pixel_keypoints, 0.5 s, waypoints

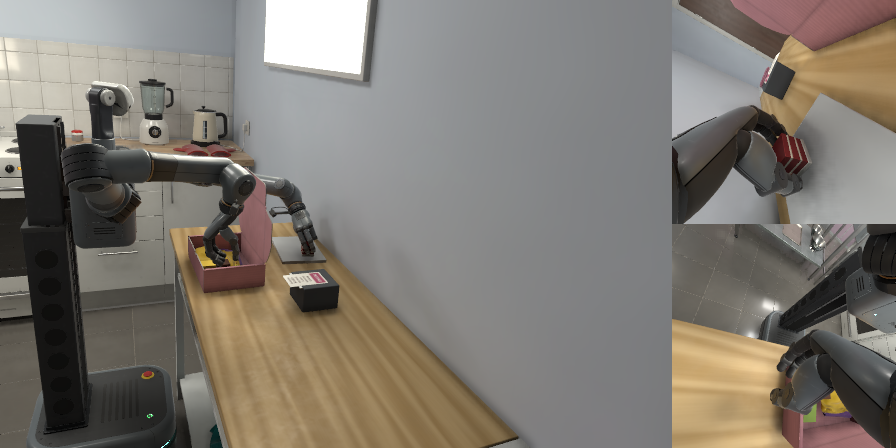R -298 94 1313, 29 88 37, -96 24 17, 26, tips 17 25 123, 25 68 124, 6 68 124, -15 69 121. L -99 86 1726, 35 92 19, -19 -13 97, 55, tips 17 -11 124, 27 -82 124, 6 -82 125, -13 -40 67. Base. Camera 1478, 9 -94 -32

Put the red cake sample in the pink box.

R375492500397547501385551500t500500500i500500500m500499500r500500500 L460488500470532495473536505t500492500i499509500m500510500r500500499 B500500500
